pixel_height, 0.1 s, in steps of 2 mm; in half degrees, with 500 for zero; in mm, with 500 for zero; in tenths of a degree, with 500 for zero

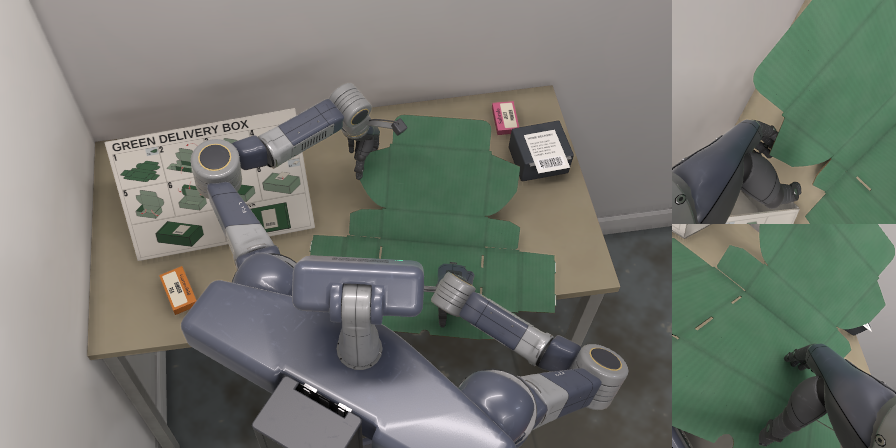R 160 1718 890, 0 100 -6, 16 6 99, 96, tips 15 -12 123, 22 106 124, 4 106 126, -13 107 122, -28 104 102. L -11 1579 1155, -12 92 -36, -31 -38 -87, 52, tips 15 -13 124, 21 -80 125, 4 -80 125, -12 -81 122, -27 -83 109. Base. Camera 2539, -4 84 54, 100 5 0

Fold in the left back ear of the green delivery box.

R442301406495498501500t500500500i500500500m504499501r500500500 L345175466499499502499t500500500i500500500m500500500r500500500l500500500 B500500500
